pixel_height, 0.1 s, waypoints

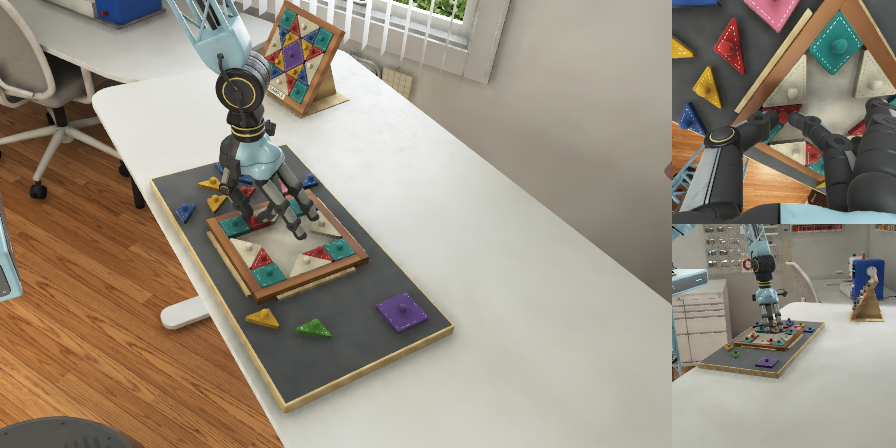R -99 754 902, 6 100 -1, 93 -6 -37, 11, tips 0 -19 176, 30 111 168, 0 15 179, -30 111 168. Base. Camera 822, 5 65 76, 100 -8 0

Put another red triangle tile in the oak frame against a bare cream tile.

R254207075500500500505t500496500i500500500m500503500r500500500 B500500500
